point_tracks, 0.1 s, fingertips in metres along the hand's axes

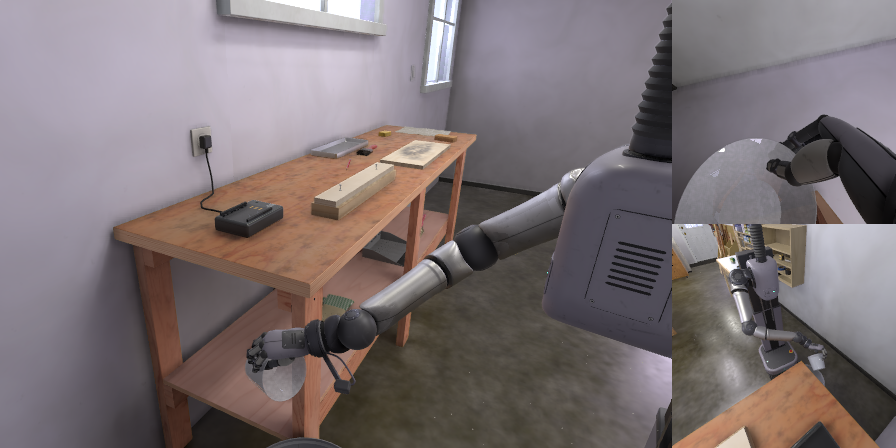R -144 264 785, -60 58 56, -80 -33 -51, 0, tips 13 32 104, 18 42 105, 4 43 105, -11 39 102. Camera 1327, 3 -93 -38
0: (292.3, 337.6, 0.718)
1: (262.1, 366.1, 0.790)
2: (252.6, 364.3, 0.779)
3 thumb: (0.013, 0.032, 0.104)
4 index: (0.018, 0.042, 0.105)
5 middle: (0.004, 0.043, 0.105)
6 ring: (-0.011, 0.039, 0.102)

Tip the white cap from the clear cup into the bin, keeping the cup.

0: (284.0, 329.2, 0.722)
1: (262.4, 367.0, 0.789)
2: (252.3, 364.6, 0.782)
3 thumb: (0.013, 0.045, 0.100)
4 index: (0.017, 0.032, 0.101)
5 middle: (0.004, 0.041, 0.104)
6 ring: (-0.010, 0.038, 0.101)
